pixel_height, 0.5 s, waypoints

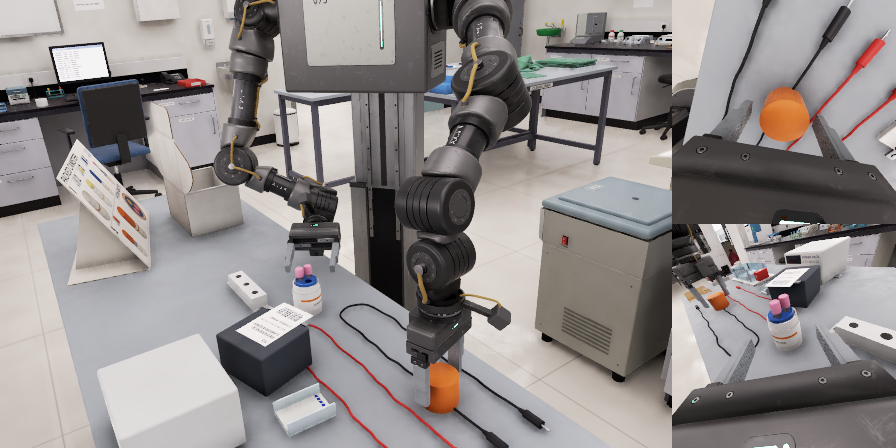R -88 511 1003, -10 28 -96, -99 0 11, 86. L 125 541 653, 0 100 0, -65 0 -76, 85. Base. Camera 580, -2 38 92, 100 6 0

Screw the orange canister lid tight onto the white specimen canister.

R308281050500500500500 L439378041500500500463 B500500500
